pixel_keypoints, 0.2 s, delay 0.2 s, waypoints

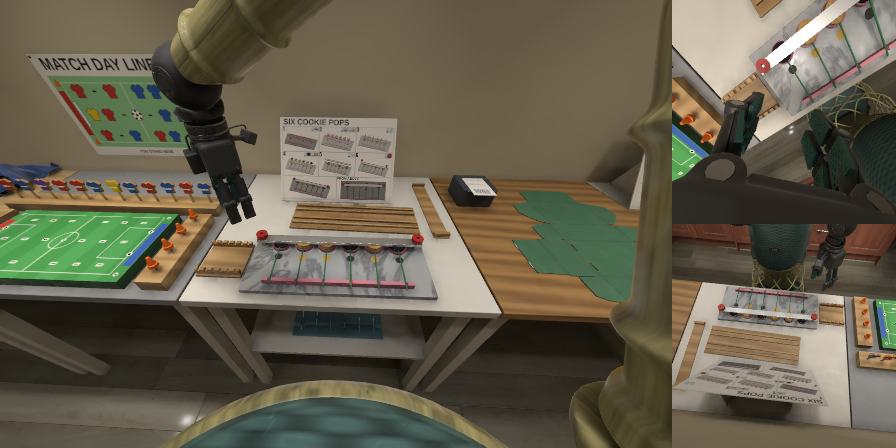R -214 -41 480, 0 75 66, 59 53 -61, 60. Camera 503, 0 -76 -66

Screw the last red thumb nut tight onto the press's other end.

R380391504394459503406485504
